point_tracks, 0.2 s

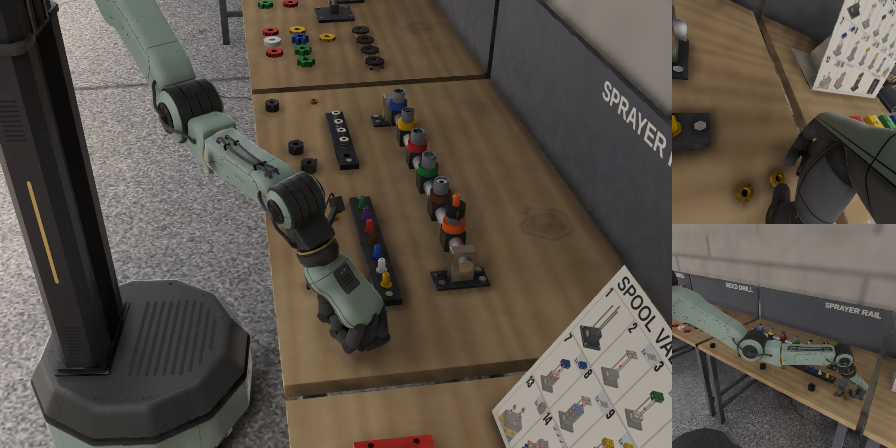R 19 186 1241, -13 74 66, 78 49 -39, 14, tips 22 33 128, 23 80 130, 8 53 89, -14 48 80. Base. Camera 1685, -1 -82 -58
0: (357.5, 286.1, 1.162)
1: (338.4, 330.8, 1.248)
2: (354.8, 342.1, 1.234)
3: (0.022, 0.033, 0.128)
4: (0.023, 0.080, 0.130)
5: (0.008, 0.053, 0.089)
6: (-0.014, 0.048, 0.080)
base: (0.000, 0.000, 0.000)

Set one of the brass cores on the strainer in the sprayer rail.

0: (358.3, 291.8, 1.169)
1: (340.9, 337.0, 1.253)
2: (353.9, 346.1, 1.242)
3: (0.022, 0.038, 0.128)
4: (0.023, 0.075, 0.130)
5: (0.008, 0.052, 0.089)
